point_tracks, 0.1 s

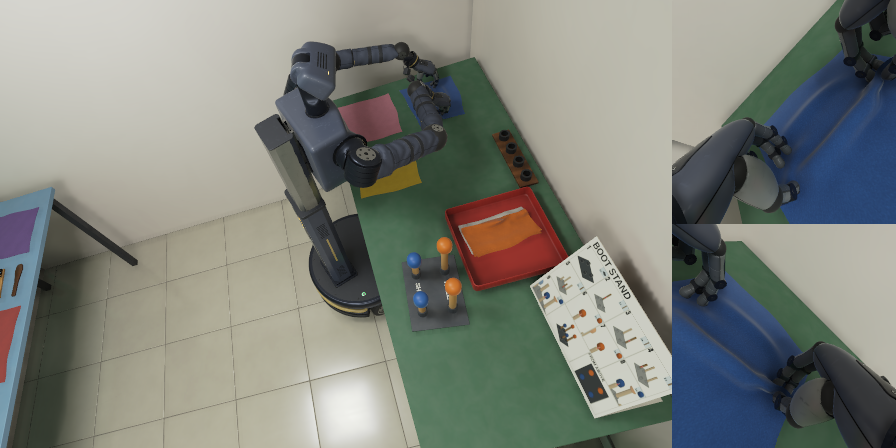R 451 -486 1932, 21 50 84, 92 -39 0, 0, tips 16 41 122, 24 58 125, 6 54 124, -9 41 57, -21 40 52. L 420 -635 2028, 21 50 84, -98 7 20, 28, tips 14 -25 124, 24 -75 126, 6 -63 125, -10 -40 66, -22 -40 59. Base. Camera 1489, -21 -50 -84
0: (438.3, 90.7, 1.831)
1: (436.5, 112.3, 1.932)
2: (440.8, 110.5, 1.932)
3: (0.016, 0.041, 0.122)
4: (0.024, 0.058, 0.125)
5: (0.006, 0.054, 0.124)
6: (-0.009, 0.041, 0.057)
7: (-0.021, 0.040, 0.052)
10: (425.9, 63.0, 1.927)
11: (421.6, 84.8, 2.033)
12: (432.4, 83.4, 2.023)
13: (0.014, -0.025, 0.124)
14: (0.024, -0.075, 0.126)
15: (0.006, -0.063, 0.125)
16: (-0.010, -0.040, 0.066)
17: (-0.022, -0.040, 0.059)
base: (0.000, 0.000, 0.000)

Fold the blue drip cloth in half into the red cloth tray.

0: (438.0, 91.5, 1.836)
1: (436.1, 113.1, 1.937)
2: (440.3, 111.4, 1.937)
3: (0.016, 0.050, 0.119)
4: (0.023, 0.050, 0.123)
5: (0.005, 0.047, 0.122)
6: (-0.010, 0.042, 0.056)
7: (-0.021, 0.041, 0.051)
10: (425.9, 63.9, 1.932)
11: (423.1, 85.3, 2.036)
12: (430.1, 84.4, 2.030)
13: (0.015, -0.030, 0.124)
14: (0.023, -0.073, 0.126)
15: (0.006, -0.058, 0.125)
17: (-0.022, -0.040, 0.060)
